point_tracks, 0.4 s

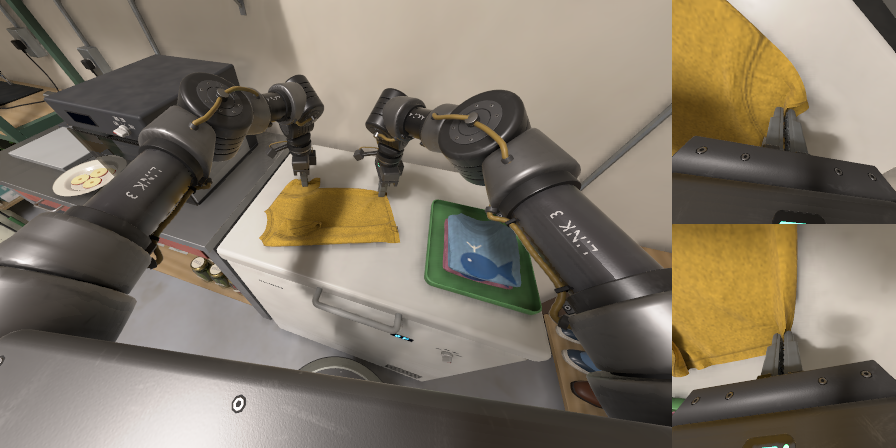R 148 -104 728, 0 62 79, -7 -79 61, 3. L -105 -143 758, 0 61 79, -7 -79 61, 4. Base. Camera 524, 0 -62 -79
0: (387.2, 160.2, 0.633)
1: (381.1, 193.6, 0.721)
2: (379.8, 188.6, 0.735)
10: (299.4, 149.9, 0.663)
11: (303.9, 178.4, 0.766)
12: (303.8, 183.2, 0.751)
base: (0.000, 0.000, 0.000)

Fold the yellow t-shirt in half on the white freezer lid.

0: (388.3, 161.3, 0.629)
1: (381.5, 193.7, 0.720)
2: (380.4, 189.2, 0.732)
10: (298.5, 149.3, 0.653)
11: (303.3, 177.4, 0.758)
12: (303.2, 182.8, 0.742)
